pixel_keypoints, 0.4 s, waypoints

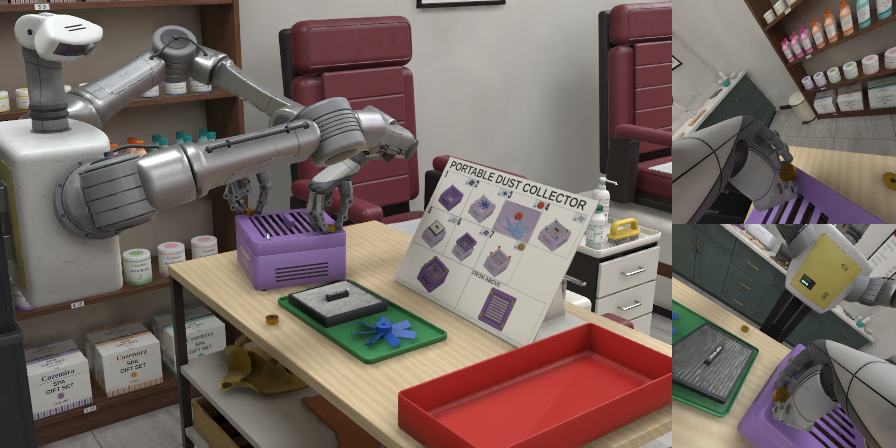R -10 1 1743, 0 95 32, -91 14 -39, 17, tips 16 35 134, 25 67 135, 7 69 135, -11 44 66. L -201 -38 1866, 2 95 30, 97 5 -23, 24, tips 15 -31 134, 26 -72 135, 6 -71 134, -11 -47 60. Base. Camera 669, -1 -95 -31

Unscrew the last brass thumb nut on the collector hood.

R493420501495497502493502498t501513496i499495499m500493497r500501496 L411399499417477491411469509t500503501i499498501m500498500r500503507 B500500500
